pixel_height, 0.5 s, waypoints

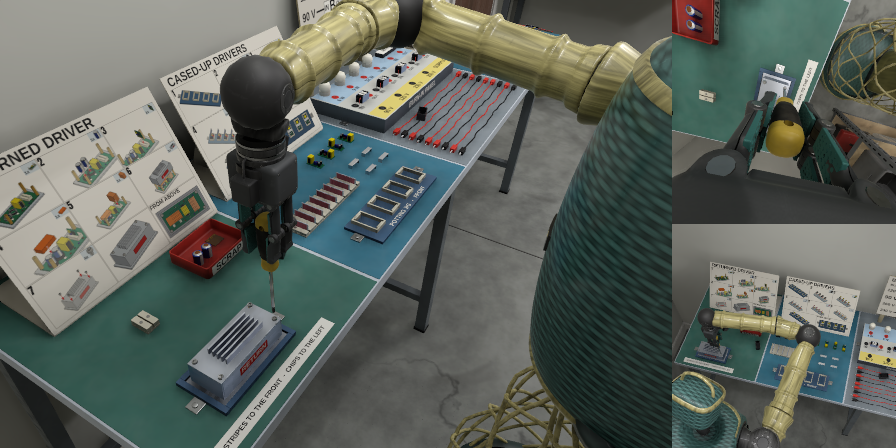R -88 501 587, 0 100 0, 86 0 -51, 31. Base. Camera 726, 2 62 78, 100 -3 0

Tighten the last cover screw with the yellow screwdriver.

R259230235500389500495 B500500500
